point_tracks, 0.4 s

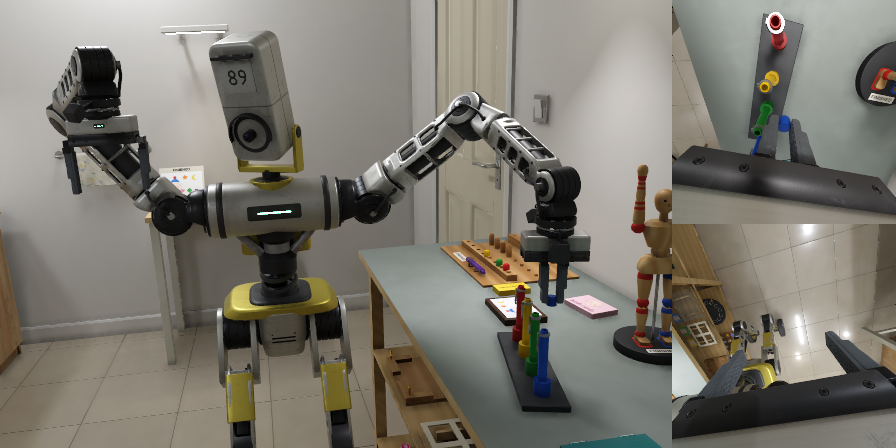R -405 -71 1023, 5 97 24, -99 8 -11, 110. L 399 133 1047, 5 97 25, 99 -1 -14, 16. Base. Camera 559, -5 -97 -24
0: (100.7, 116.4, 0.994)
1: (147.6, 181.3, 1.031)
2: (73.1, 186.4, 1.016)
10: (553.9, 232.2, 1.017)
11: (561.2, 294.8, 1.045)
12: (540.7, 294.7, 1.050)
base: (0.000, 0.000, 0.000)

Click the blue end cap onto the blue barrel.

0: (100.6, 116.4, 0.994)
1: (147.6, 181.3, 1.030)
2: (73.1, 186.4, 1.016)
10: (548.8, 233.8, 0.937)
11: (552.2, 301.8, 0.964)
12: (540.0, 301.8, 0.967)
